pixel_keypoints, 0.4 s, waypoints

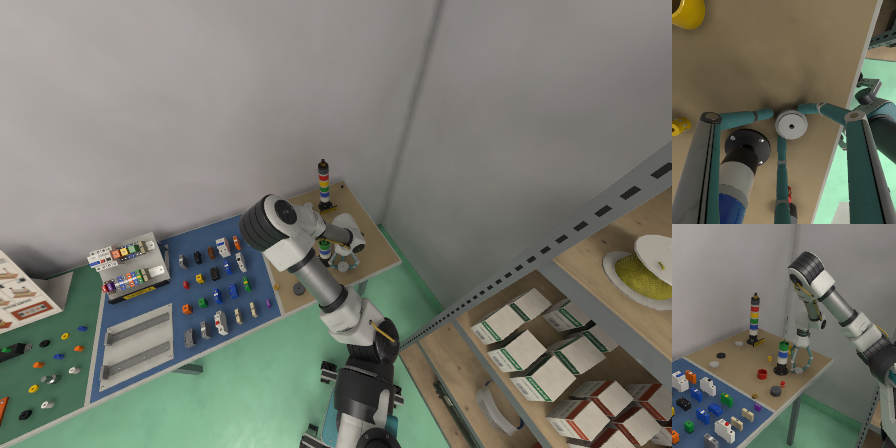R 33 184 1032, 0 60 80, 2 80 -60, 47, tips 0 -25 197, 30 13 199, -29 13 199. Base. Head -74 53. Camera 948, 0 -60 -80

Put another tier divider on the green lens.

R507529456506542457506558464t500493502i497504501m503505501 B500500500
